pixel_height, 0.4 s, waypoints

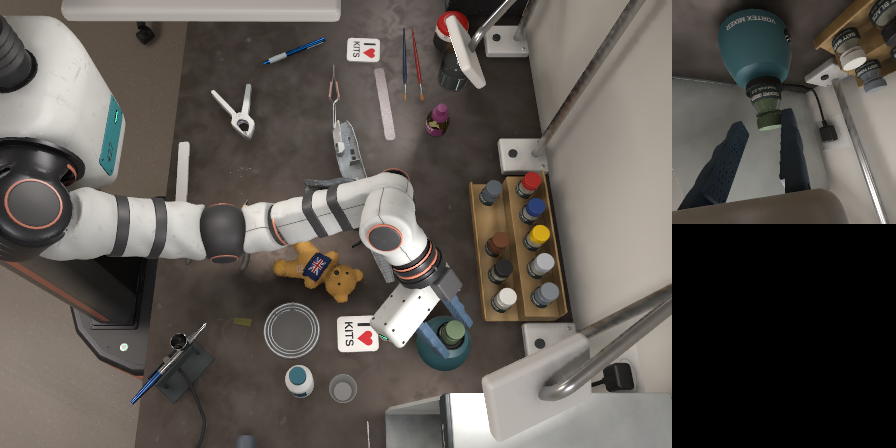R 185 807 184, 55 70 -46, 64 0 77, 46. Camera 917, 1 92 39, 100 -1 0

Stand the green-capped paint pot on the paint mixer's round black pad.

R459313125500500500500
